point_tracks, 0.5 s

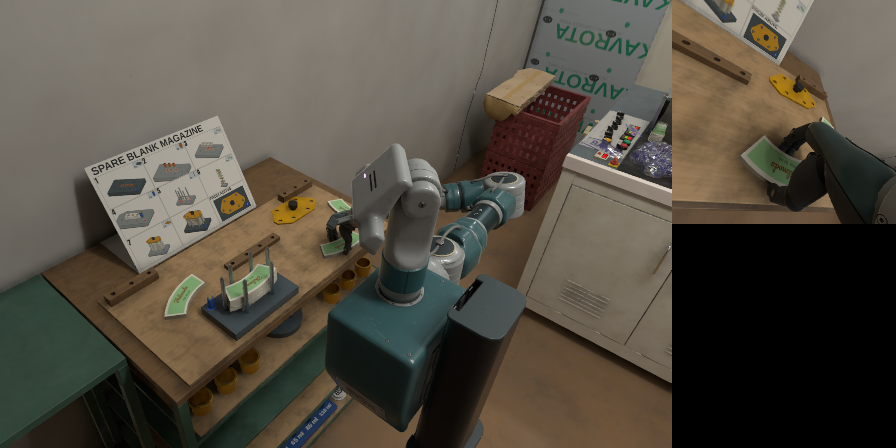R 11 59 1416, -4 79 62, -53 -54 66, 46, tips 15 16 124, 24 76 125, 7 78 125, -9 40 62, -21 39 56. Base. Camera 936, 5 -79 -61
0: (341.0, 209.7, 1.342)
1: (345.2, 250.2, 1.394)
2: (332.9, 237.0, 1.438)
3: (0.015, 0.016, 0.124)
4: (0.024, 0.076, 0.125)
5: (0.007, 0.078, 0.125)
6: (-0.009, 0.040, 0.062)
7: (-0.021, 0.039, 0.056)
base: (0.000, 0.000, 0.000)

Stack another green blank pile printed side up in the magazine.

0: (337.6, 196.5, 1.300)
1: (340.7, 237.2, 1.357)
2: (330.8, 227.0, 1.391)
3: (0.016, 0.027, 0.122)
4: (0.023, 0.071, 0.125)
5: (0.006, 0.071, 0.124)
6: (-0.010, 0.041, 0.057)
7: (-0.021, 0.040, 0.053)
